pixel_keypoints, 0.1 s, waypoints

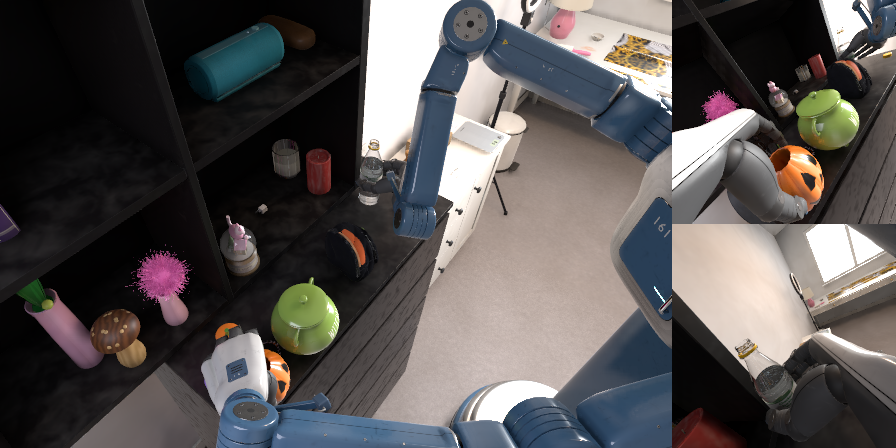R 102 -139 1279, -65 -19 73, 69 -54 48, 52, tips 21 25 176, 30 98 178, 6 99 178, -18 97 172, -40 97 155. L -149 295 891, 1 45 89, 39 82 -42, 93, tips 21 -7 177, 30 -121 178, 6 -122 178, -17 -117 173, -39 -126 155. Camera 956, 0 -66 -75

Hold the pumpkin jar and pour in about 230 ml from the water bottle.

R572430482532430485546416480t501518497i500491498m500496499r500498500l500501500 L413705500433757504416686497t500490500i500505500m500504499r500500500l500499500
